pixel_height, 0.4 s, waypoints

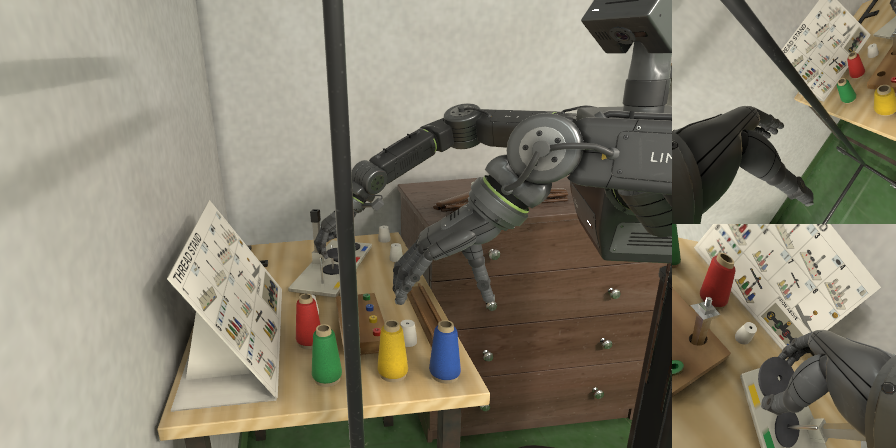R -27 490 1107, 0 100 0, -96 0 -28, 50, tips 13 7 105, 20 69 106, 5 70 105, -8 34 50, -18 34 46. L 114 288 515, 0 100 0, 97 0 -24, 81, tips 13 10 103, 18 -89 104, 3 -90 105, -11 -90 102, -24 -88 86. Base. Camera 605, -2 35 94, 100 6 0

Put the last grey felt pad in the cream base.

R319251104501502501485t499506500i500497500m500497500r500500500l500500500 L444291317500500500500 B500500500
